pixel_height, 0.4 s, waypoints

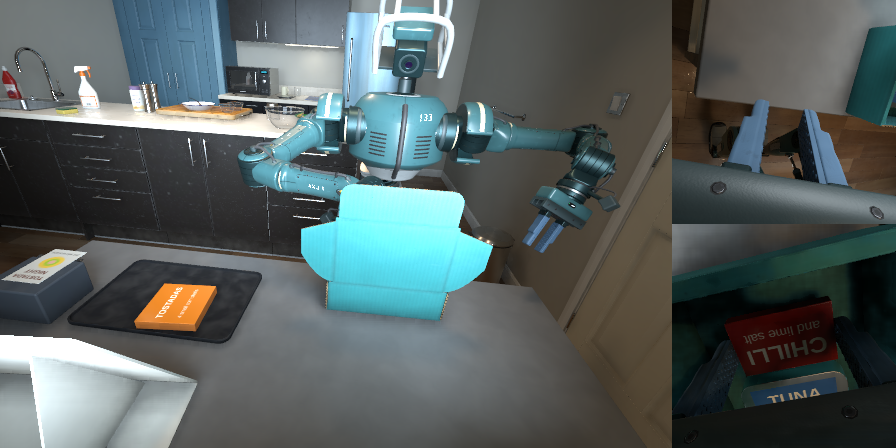R 73 438 592, -2 100 1, 8 -1 100, 79. L 479 343 617, -44 87 -23, -90 -44 9, 26. Base. Camera 477, 2 46 89, 100 -5 0

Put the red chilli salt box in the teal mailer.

R355283016500500500491 L534242135
